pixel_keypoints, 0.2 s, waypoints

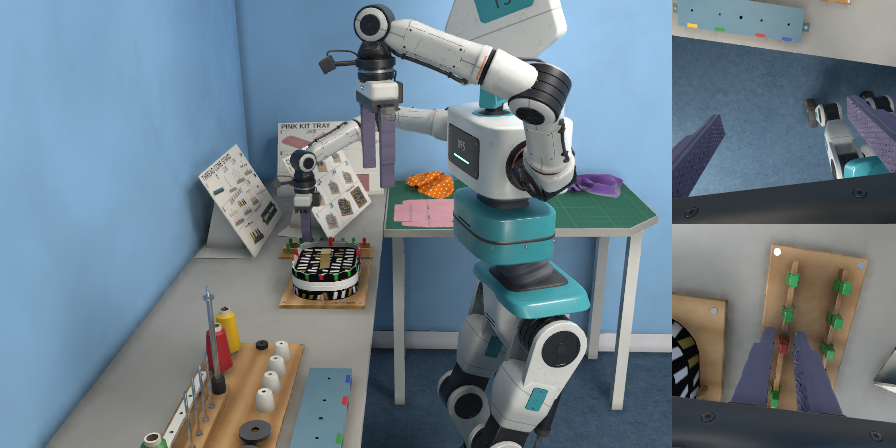R -87 59 2069, 4 94 34, 10 -34 94, 20. L 76 -97 1236, 4 94 34, -18 -32 93, 128. Base. Camera 790, -4 -94 -34

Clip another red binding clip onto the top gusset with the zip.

R469472500470529505471526496 L539321500 B500500500
